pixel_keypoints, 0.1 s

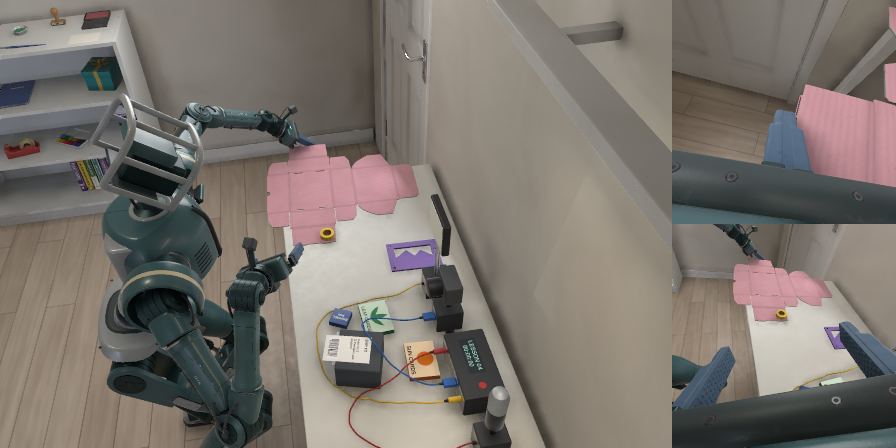R -138 75 1462, 21 -34 92, 89 -32 -32, 110. L -93 -295 2300, 79 33 52, 19 67 -71, 0. Base. Camera 1342, -7 -73 -68

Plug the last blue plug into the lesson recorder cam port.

R424578500 L451362496478385496478380496 B500500500
